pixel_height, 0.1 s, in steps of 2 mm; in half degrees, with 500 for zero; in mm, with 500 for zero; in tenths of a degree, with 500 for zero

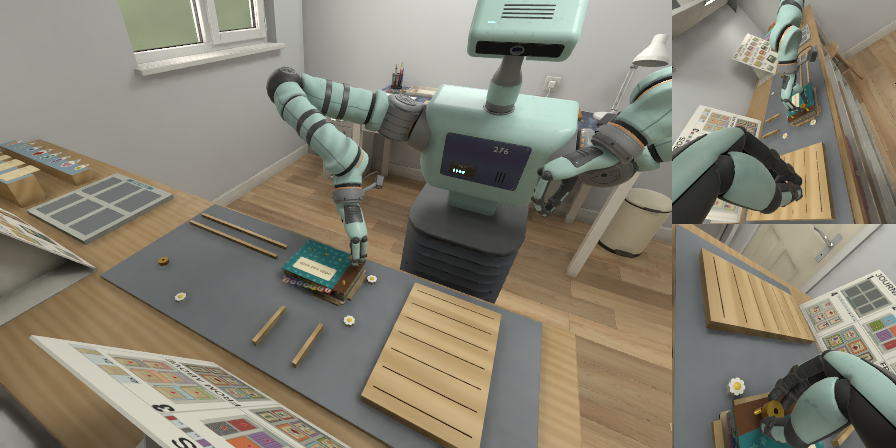R 48 457 519, -2 100 -1, 14 -1 -99, 14, tips 13 25 104, 20 51 105, 6 52 105. L 355 293 460, 0 100 0, 100 0 6, 0, tips 12 -34 104, 18 -42 105, 4 -41 105. Base. Camera 1345, 1 58 81, 100 -2 0

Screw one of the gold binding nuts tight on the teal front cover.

R358256443501498499487t501510497i499494498m500495498 L543207526500500500500t501496499i500503499m500501500 B500500500
